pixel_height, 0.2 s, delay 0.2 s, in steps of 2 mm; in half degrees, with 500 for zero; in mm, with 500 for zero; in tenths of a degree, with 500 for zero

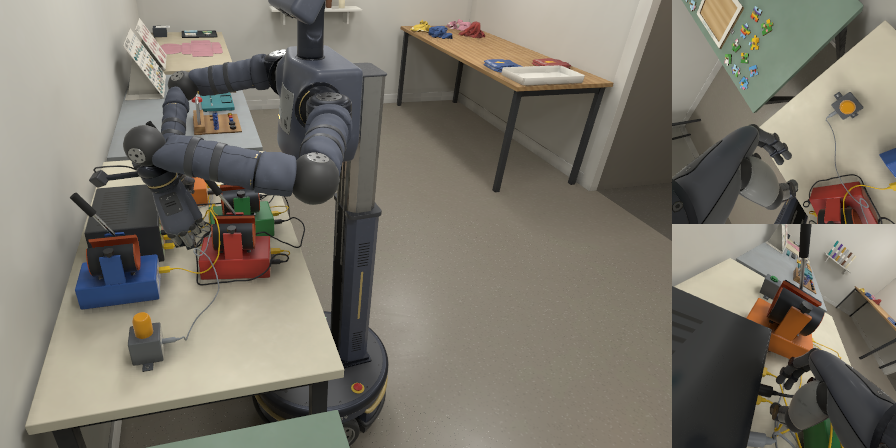R -493 819 1445, -10 99 0, 0 0 100, 26, tips 15 26 124, 24 67 125, 6 67 125, -10 40 66, -21 40 59. L -302 578 907, 2 74 67, -39 -61 69, 29, tips 15 -25 124, 23 -68 126, 6 -69 125, -10 -40 66, -22 -39 59. Base. Camera 1711, 2 52 85, 100 -4 0

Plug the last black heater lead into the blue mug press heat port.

R181189463497514500502t500499500i500500500m500501500r500500499l500500500 L183229566500500500501t499501500i500499500m500500500r500500500l501500499 B500500500
